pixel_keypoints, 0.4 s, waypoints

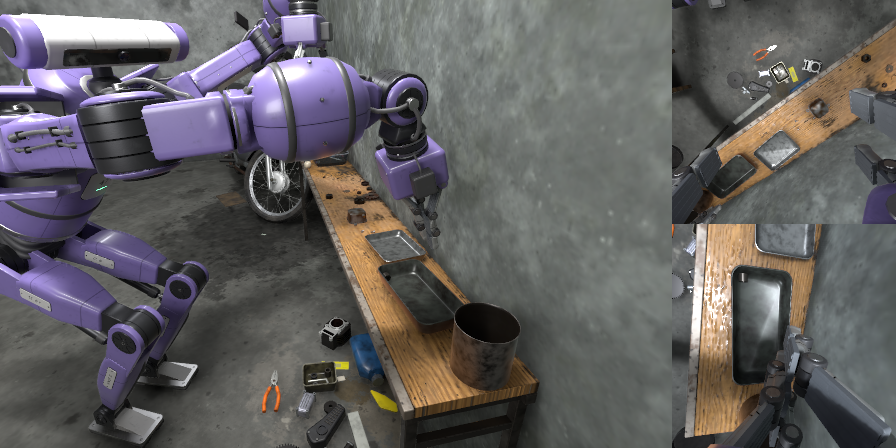R 159 12 648, 31 76 58, 93 -35 -4, 0. L -64 -309 873, 4 90 43, 22 -42 88, 128. Camera 459, -4 -90 -43

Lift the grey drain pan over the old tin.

R574442590567535552596522561 L469223500
